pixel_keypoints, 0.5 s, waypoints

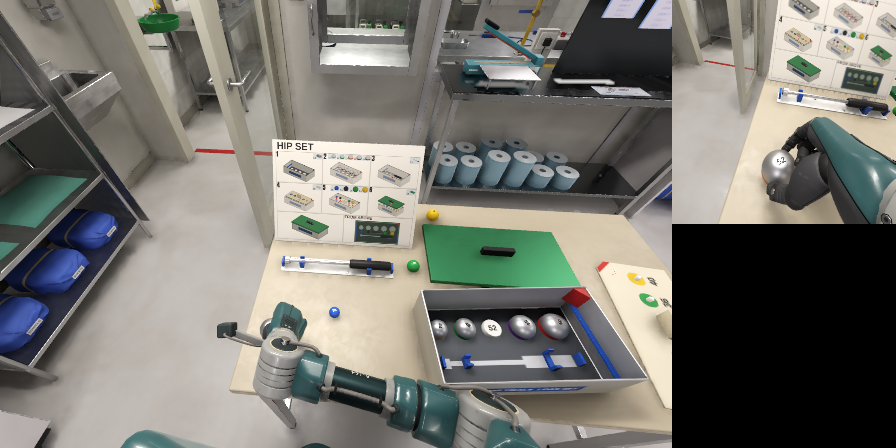R -151 243 665, -42 50 76, 32 -70 64, 28, tips 15 16 124, 15 76 125, 6 43 68, -10 40 61, -21 40 55. Base. Camera 693, 0 -67 -74

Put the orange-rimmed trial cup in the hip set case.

R480608382457639411465620399t502521496i502479496m500500496r500501496l500501497 B500500500
